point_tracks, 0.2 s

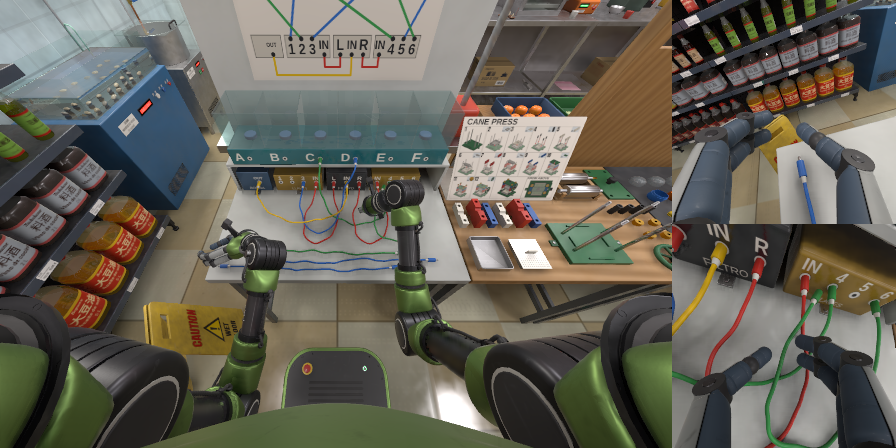R 139 -70 802, 14 -8 99, 92 -35 -16, 26, tips 0 -22 145, 12 21 147, -12 21 147. L -364 79 648, -94 20 28, 14 -53 84, 26, tips 0 22 146, 12 -21 147, -12 -21 147. Base. Head 0 55. Camera 1503, 0 -57 -82
0: (375.3, 203.4, 0.684)
1: (367.9, 205.9, 0.806)
2: (380.1, 201.2, 0.798)
3: (0.000, -0.022, 0.145)
4: (0.012, 0.021, 0.147)
5: (-0.012, 0.021, 0.147)
10: (243.4, 243.1, 0.615)
11: (213.9, 245.4, 0.668)
12: (204.2, 255.5, 0.629)
13: (0.000, 0.022, 0.146)
14: (0.012, -0.021, 0.147)
15: (-0.012, -0.021, 0.147)
base: (0.000, 0.000, 0.000)
head: (-0.002, 0.958)

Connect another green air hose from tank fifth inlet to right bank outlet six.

0: (375.0, 206.4, 0.693)
1: (368.3, 207.7, 0.815)
2: (379.2, 203.4, 0.808)
3: (0.000, -0.018, 0.144)
4: (0.012, 0.018, 0.146)
5: (-0.012, 0.018, 0.146)
14: (0.012, -0.021, 0.146)
15: (-0.012, -0.022, 0.146)
